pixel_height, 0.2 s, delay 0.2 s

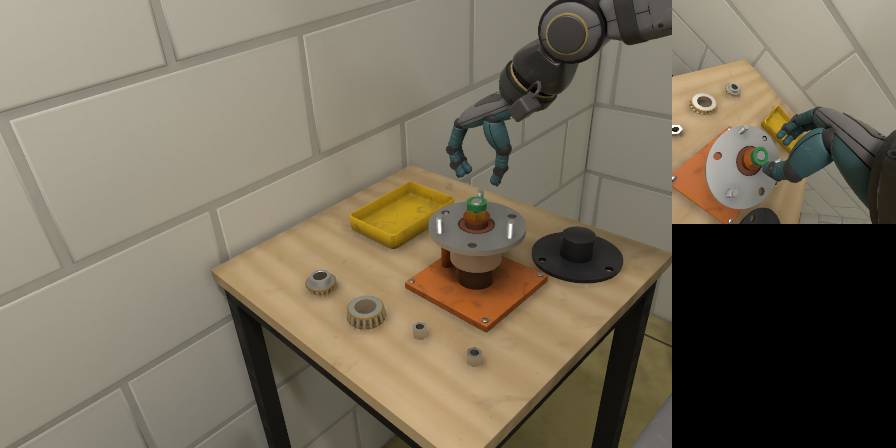R 147 322 630, 0 100 0, -66 0 75, 35, tips 13 16 104, 20 64 105, 5 63 105. Base. Camera 504, -6 51 86, 99 12 0

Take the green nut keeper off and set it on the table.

R476176176500502500501t500499500i500500500m500500500 B500500500
